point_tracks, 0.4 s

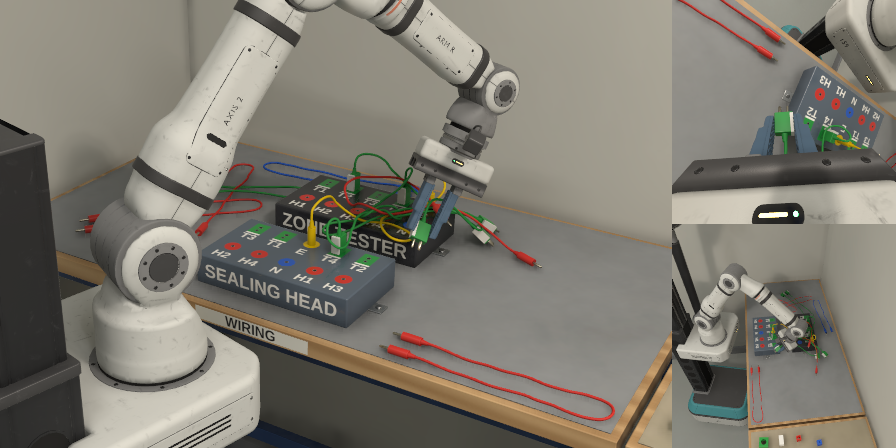R 129 3 1570, -41 90 14, -91 -38 -18, 24. Base. Camera 805, 2 -90 -43
0: (457.3, 150.7, 1.554)
1: (435.8, 230.5, 1.574)
2: (409.5, 219.2, 1.566)
base: (0.000, 0.000, 0.000)

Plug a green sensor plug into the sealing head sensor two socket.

0: (445.6, 137.6, 1.533)
1: (416.7, 212.3, 1.572)
2: (405.2, 208.8, 1.563)
